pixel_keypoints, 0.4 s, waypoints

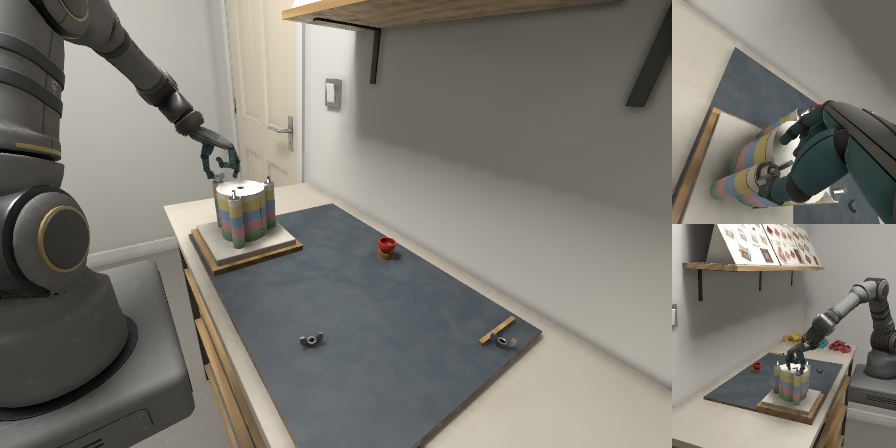R -274 -122 730, -5 90 44, 99 -3 17, 28, tips 8 11 104, 12 67 105, 5 36 62. Base. Camera 409, 5 -89 -45

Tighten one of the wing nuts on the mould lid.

R387346515380422514403422516t507498500i500500500m500500499 B500500500
